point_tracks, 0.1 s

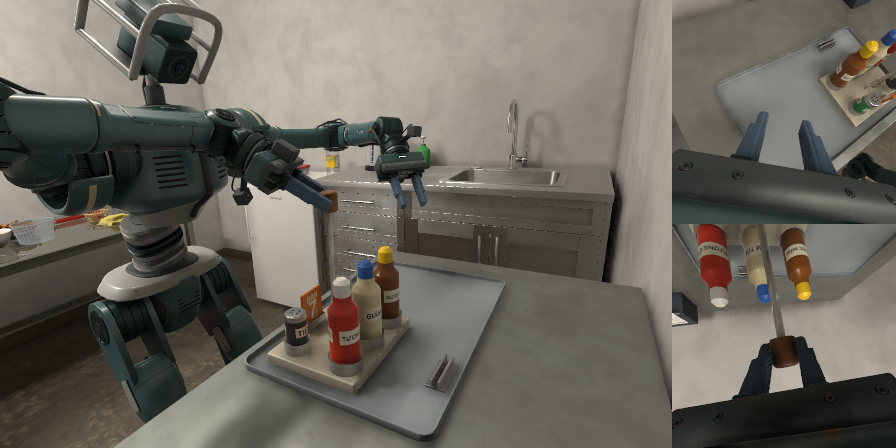R -16 -36 619, 84 53 -5, 23 -27 93, 29. L 173 -51 874, 21 88 -43, -97 12 -23, 38. Base. Camera 390, -6 -96 -27
0: (262.6, 161.2, 0.626)
1: (321.1, 204.1, 0.597)
2: (328.9, 197.4, 0.642)
10: (396.7, 157.4, 0.926)
11: (399.6, 201.7, 0.868)
12: (423.2, 199.0, 0.881)
base: (0.000, 0.000, 0.000)

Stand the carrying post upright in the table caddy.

0: (262.7, 162.0, 0.625)
1: (323.7, 202.8, 0.609)
2: (326.9, 200.1, 0.628)
10: (396.6, 157.4, 0.926)
11: (399.5, 201.7, 0.868)
12: (423.1, 199.0, 0.881)
